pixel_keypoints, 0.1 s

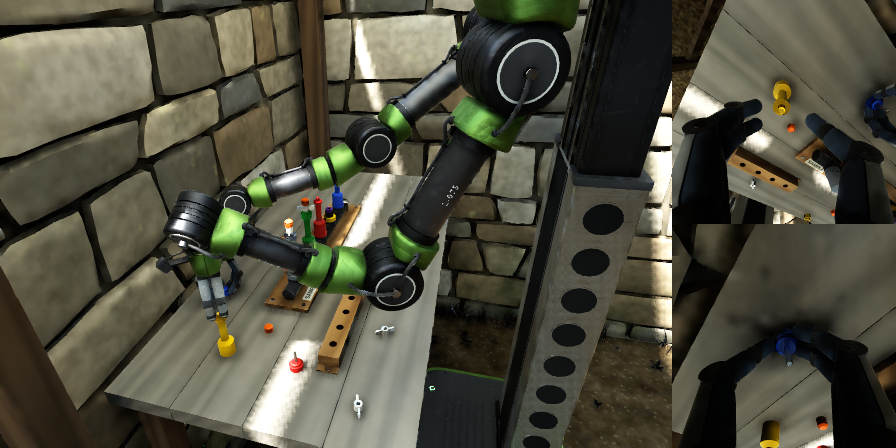R -284 162 1072, 5 87 50, 88 -27 39, 18, tips 0 -17 143, 12 17 146, -12 18 146. L -238 155 850, 5 87 50, -31 -46 83, 47, tips 0 33 145, 12 -32 146, -12 -31 146. Base. Camera 1476, -5 -87 -50

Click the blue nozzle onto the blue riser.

R377520495382584498391579493t500530483i500474488m500474488 L368540500379599503382632497t500500500i500499500m500500500 B500500500
